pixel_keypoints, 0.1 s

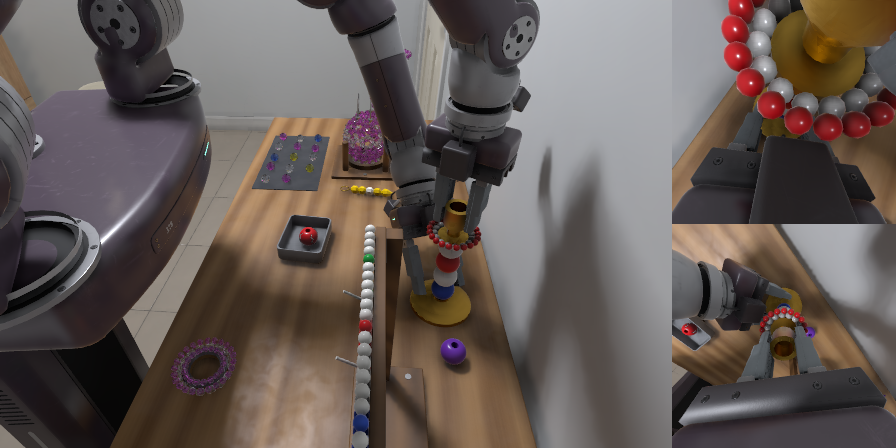R 157 -12 540, 3 78 62, 80 35 -48, 31. L 156 89 640, 20 98 -7, -96 18 -19, 52. Base. Camera 501, -2 -78 -62

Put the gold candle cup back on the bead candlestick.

R637359502597475506643500496 L583477504578596507618583506 B500500500
